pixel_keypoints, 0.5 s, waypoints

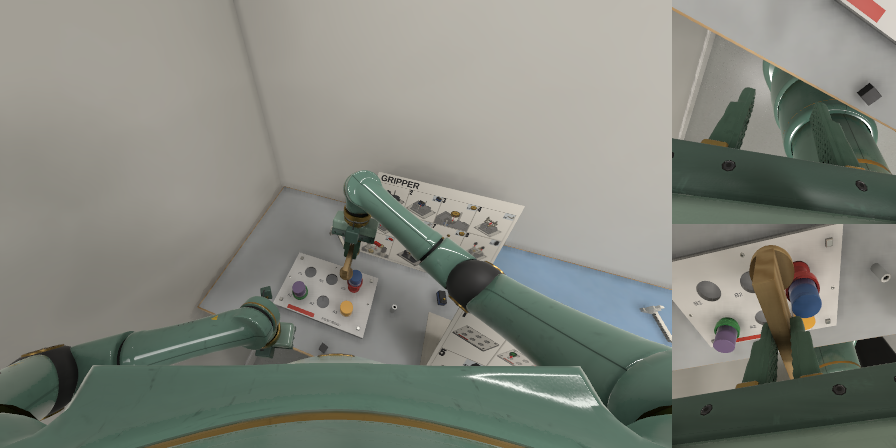R 42 82 636, -8 78 62, 95 24 -19, 13. L -152 307 584, -1 60 80, 100 6 -4, 54. Base. Head 0 53. Camera 738, 0 -60 -80

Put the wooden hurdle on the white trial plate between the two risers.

R493536567488576558494579562 L430660500 B500500500 E501500
